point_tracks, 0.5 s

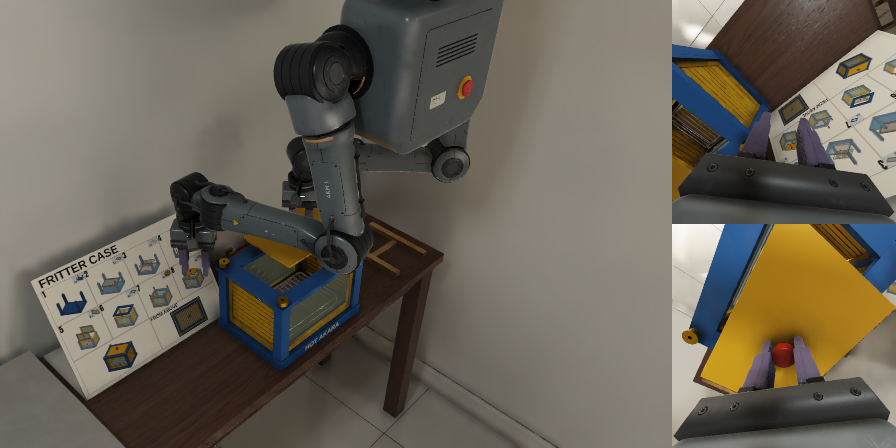R -92 7 1625, -7 82 57, -99 -2 -10, 29. L -325 102 1480, -8 82 56, -100 -7 -3, 38. Base. Camera 1195, 7 -82 -57
0: (300.9, 185.6, 1.557)
1: (308.5, 226.0, 1.628)
2: (289.3, 225.7, 1.623)
10: (192.2, 224.7, 1.412)
11: (182.4, 266.4, 1.479)
12: (207.3, 268.1, 1.481)
base: (0.000, 0.000, 0.000)

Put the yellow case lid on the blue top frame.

0: (294.2, 201.4, 1.515)
1: (300.7, 242.2, 1.585)
2: (284.1, 242.0, 1.581)
10: (192.1, 224.7, 1.412)
11: (182.3, 266.3, 1.479)
12: (207.2, 268.0, 1.481)
